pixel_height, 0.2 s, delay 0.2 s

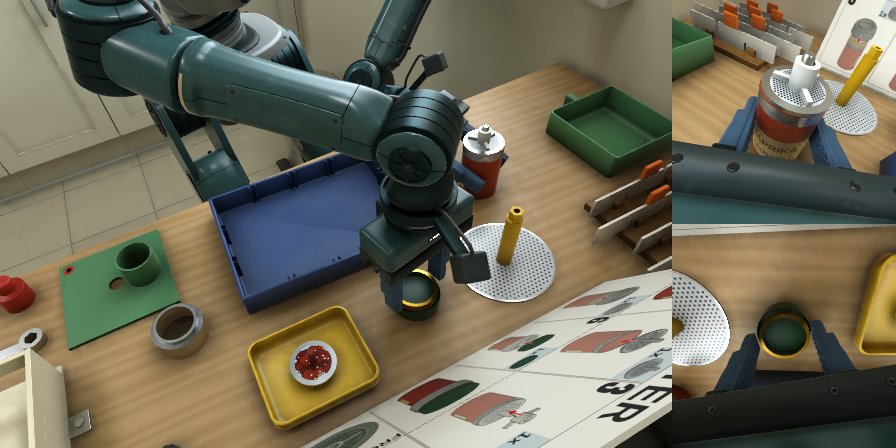R 46 462 310, 1 100 0, -79 1 -61, 55. L 158 458 483, 71 30 -63, -66 1 -75, 50. Camera 496, -7 75 66, 100 10 0

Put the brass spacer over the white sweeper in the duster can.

R416281036500500500482 L485169038500500500488
